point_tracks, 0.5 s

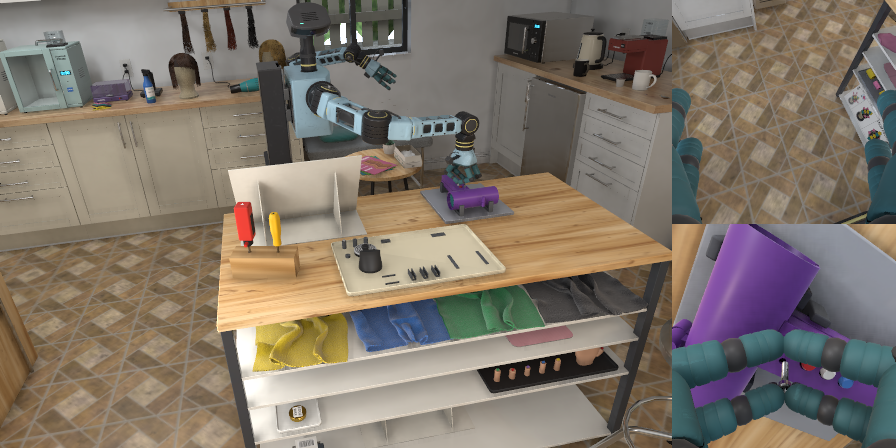R 441 -138 1718, 6 89 46, -65 -32 69, 0, tips 19 -7 108, 19 7 108, -19 8 108, -19 -8 108. L 256 -661 2272, 82 55 16, -14 46 -87, 112, tips 19 66 131, 19 -66 131, -19 -66 131, -19 66 131. Base. Camera 793, -6 -89 -46
0: (463.0, 151.1, 1.662)
1: (463.2, 184.4, 1.711)
2: (458.5, 183.0, 1.725)
3: (0.019, -0.007, 0.108)
4: (0.019, 0.007, 0.108)
5: (-0.019, 0.008, 0.108)
6: (-0.019, -0.008, 0.108)
10: (369.1, 65.0, 2.253)
11: (389.6, 83.6, 2.215)
12: (390.6, 77.6, 2.330)
13: (0.019, 0.066, 0.131)
14: (0.019, -0.066, 0.131)
15: (-0.019, -0.066, 0.131)
16: (-0.019, 0.066, 0.131)
base: (0.000, 0.000, 0.000)

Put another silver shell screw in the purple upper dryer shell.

0: (463.1, 152.2, 1.666)
1: (463.6, 185.6, 1.712)
2: (458.9, 184.2, 1.726)
3: (0.019, -0.006, 0.108)
4: (0.019, 0.006, 0.108)
5: (-0.019, 0.007, 0.107)
6: (-0.019, -0.007, 0.108)
10: (369.1, 65.0, 2.253)
11: (389.5, 83.5, 2.215)
12: (390.6, 77.6, 2.330)
